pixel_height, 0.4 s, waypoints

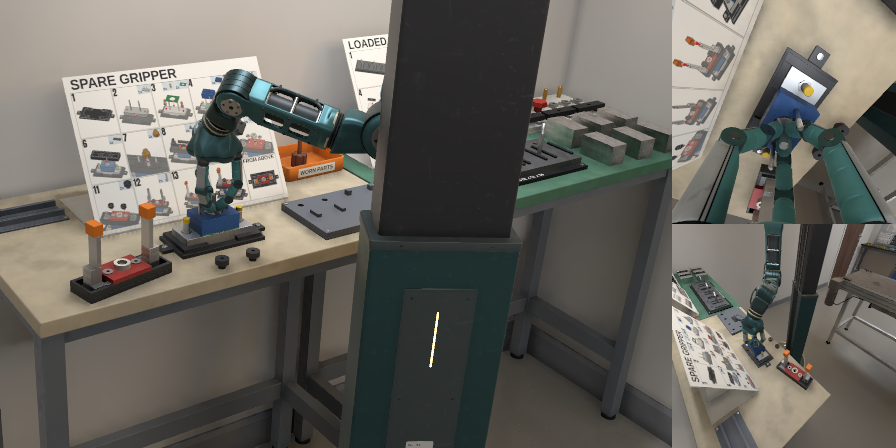R -169 744 1651, 0 100 0, 60 0 -80, 4, tips 0 -10 152, 9 5 152, -9 5 152. Base. Camera 821, 3 42 91, 100 -8 0

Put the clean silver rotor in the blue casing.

R213201077500500500502t500499500i501501500m499501500 B500500500
